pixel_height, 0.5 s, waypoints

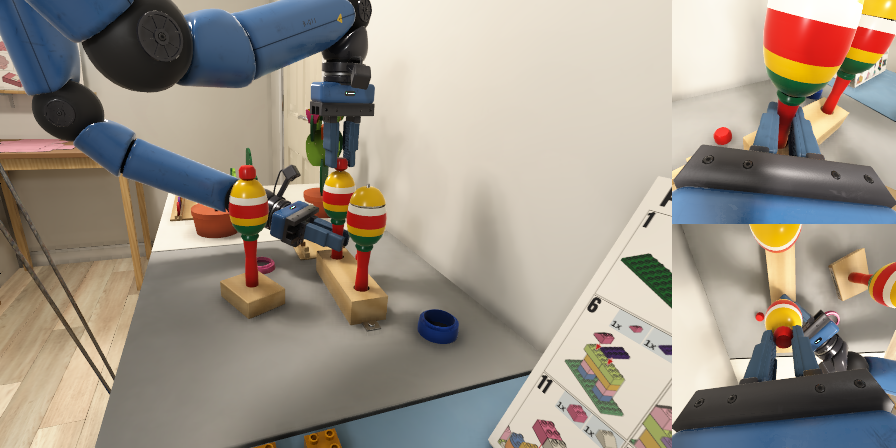R 11 114 639, 0 100 0, -90 0 -44, 23. L 17 262 637, 89 19 -42, -42 1 -91, 18. Base. Camera 339, 1 34 94, 100 -4 0

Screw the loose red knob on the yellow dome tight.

R339159225500636500477 L339239077499500500482
